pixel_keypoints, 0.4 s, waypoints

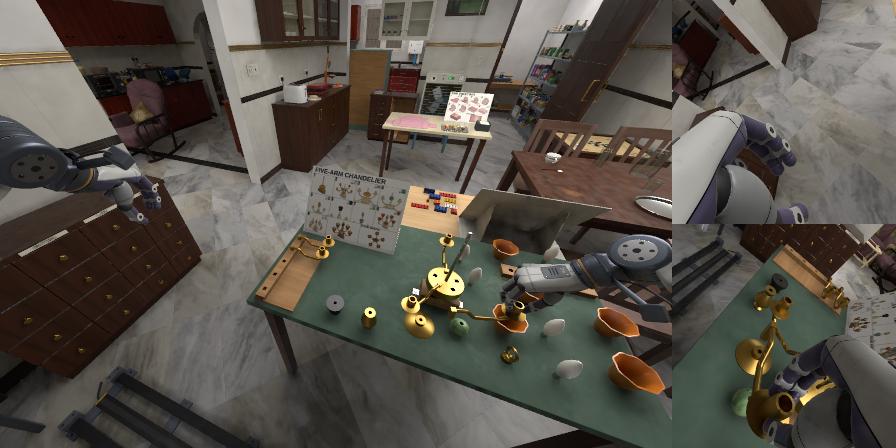R 433 197 534, -3 78 63, -93 -25 26, 16, tips 15 31 124, 23 63 126, 5 60 125, -10 43 56, -22 42 51. L -422 -28 500, -1 71 70, 18 69 -70, 34, tips 15 -22 124, 24 -71 125, 7 -71 126, -10 -40 66, -21 -39 59. Base. Head 0 40. Camera 1477, 0 -77 -64

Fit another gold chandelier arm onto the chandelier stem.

R700518711680565687672563678t502514496i498488496m501494497r500500500l500500500 L274408502307490506316470497t500500500i500500500m500500500r500500500l500500500 B500500500
